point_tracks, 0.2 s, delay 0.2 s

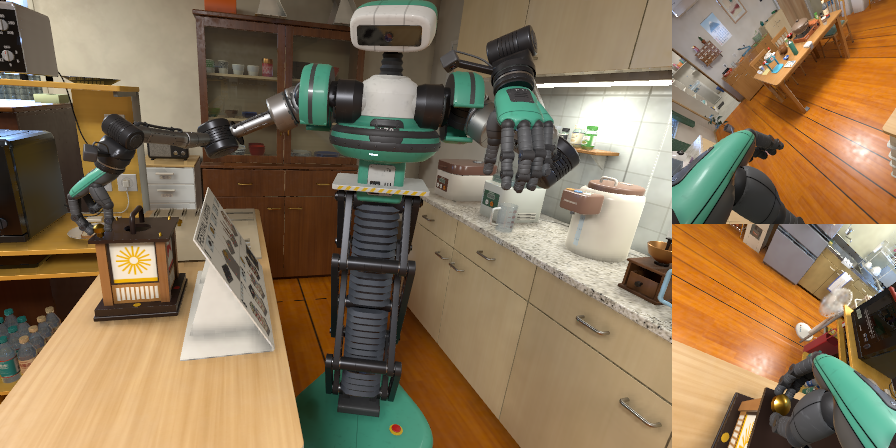R -526 7 836, 11 94 33, -99 11 1, 20, tips 14 29 124, 23 64 125, 6 65 125, -10 43 56, -22 42 51. L 257 -78 593, -6 95 32, 10 -31 95, 96, tips 15 12 123, 21 -106 124, 4 -106 125, -13 -107 122, -28 -104 102. Base. Camera 1367, 6 -95 -32
0: (80.3, 173.3, 0.797)
1: (107.0, 225.3, 0.836)
2: (89.3, 227.2, 0.837)
3: (0.014, 0.029, 0.124)
4: (0.023, 0.064, 0.125)
5: (0.006, 0.065, 0.125)
6: (-0.010, 0.043, 0.056)
7: (-0.022, 0.042, 0.051)
10: (513.8, 93.2, 0.555)
11: (487.5, 167.4, 0.648)
12: (510.4, 181.1, 0.538)
13: (0.015, 0.012, 0.123)
14: (0.021, -0.106, 0.124)
15: (0.004, -0.106, 0.125)
16: (-0.013, -0.107, 0.122)
17: (-0.028, -0.104, 0.102)
base: (0.000, 0.000, 0.000)

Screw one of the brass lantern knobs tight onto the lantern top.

0: (84.8, 174.3, 0.805)
1: (102.9, 228.2, 0.830)
2: (96.8, 227.6, 0.843)
3: (0.017, 0.039, 0.122)
4: (0.023, 0.059, 0.124)
5: (0.006, 0.061, 0.123)
6: (-0.011, 0.044, 0.055)
10: (513.8, 93.5, 0.554)
11: (487.4, 167.7, 0.647)
12: (510.4, 181.6, 0.538)
